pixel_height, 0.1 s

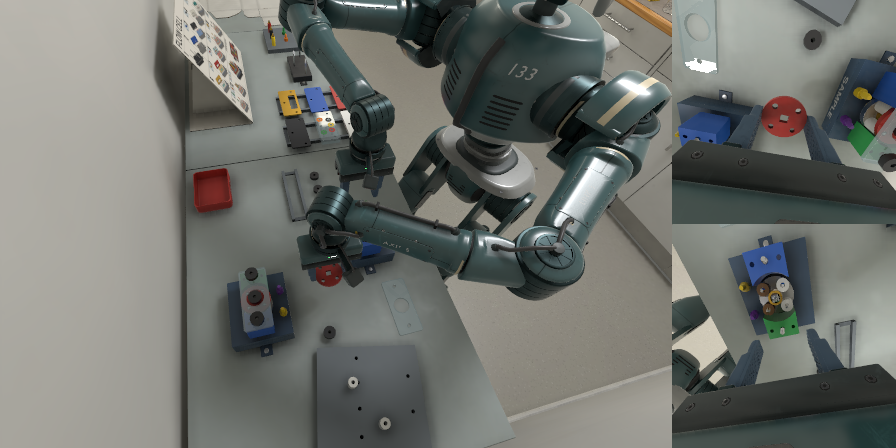R 77 578 476, 0 100 0, -97 0 -25, 59. L 11 619 303, 1 100 0, -97 1 -24, 56. Base. Camera 711, 3 83 56, 100 -4 0

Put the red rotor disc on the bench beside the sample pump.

R359202103500500500500 L318290050499500501490 B500500500
